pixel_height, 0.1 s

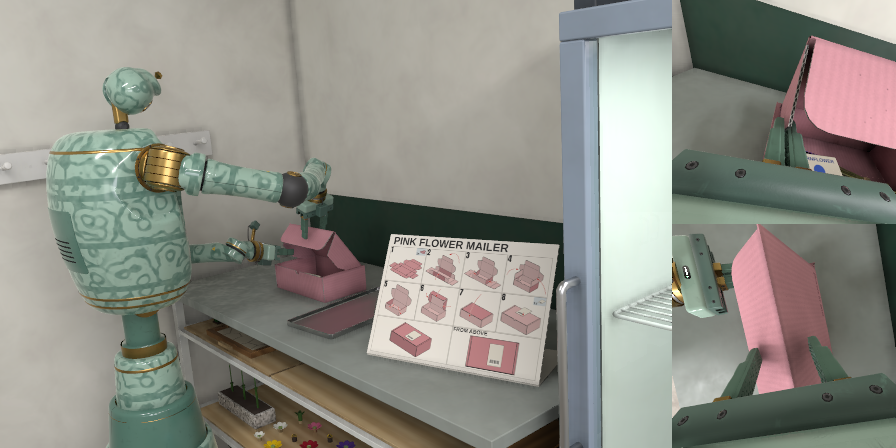R -110 438 2077, -14 93 33, 79 -9 61, 60. L -203 520 2178, 76 23 61, 63 -2 -77, 2. Base. Camera 635, -2 20 98, 100 9 0

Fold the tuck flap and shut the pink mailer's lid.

R314235183505500494477 L288250116499501500498 B500500500
